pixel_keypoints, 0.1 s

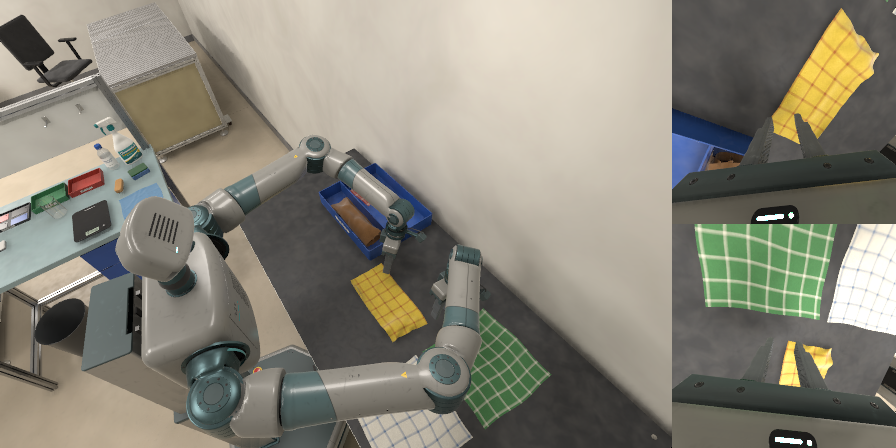R 333 276 1094, -3 70 71, -86 34 -37, 39. L 189 149 1248, -3 71 70, -36 65 -67, 39. Base. Camera 1150, -13 -63 -77

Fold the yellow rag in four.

R618606474618629478601644477 L554534489550576492551556492 B500500500
